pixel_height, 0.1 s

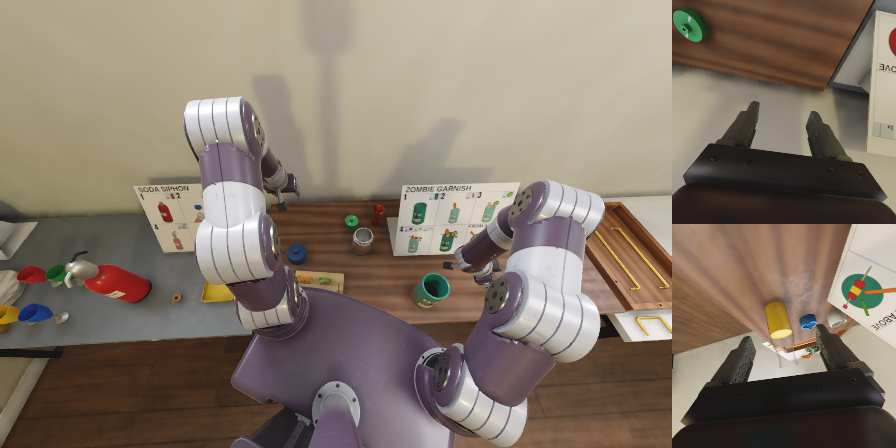R 514 722 262, 68 73 8, 0 -11 99, 85. L -176 626 533, 3 91 40, -100 4 -2, 67. Base. Camera 856, 0 84 54, 100 0 0

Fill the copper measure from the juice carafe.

R498277111492492483500 L294187231506539521500 B500500500
